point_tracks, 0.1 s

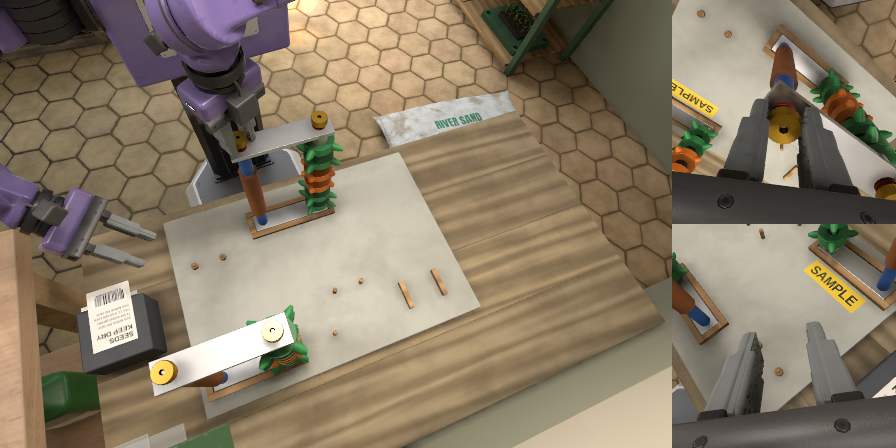R -320 40 604, 71 40 57, -17 90 -41, 36. L -148 -129 552, -6 40 91, 65 -68 34, 26. Base. Camera 786, 6 -40 -91
0: (56.0, 217.7, 0.535)
1: (146.7, 231.9, 0.615)
2: (133.3, 263.6, 0.592)
10: (218.0, 75.8, 0.442)
11: (247.8, 128.2, 0.560)
12: (224.9, 146.5, 0.544)
base: (0.000, 0.000, 0.000)

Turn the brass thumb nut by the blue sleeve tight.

0: (56.3, 217.6, 0.535)
1: (146.8, 231.9, 0.615)
2: (133.5, 263.6, 0.592)
10: (218.5, 75.6, 0.443)
11: (243.7, 135.8, 0.554)
12: (230.2, 138.2, 0.551)
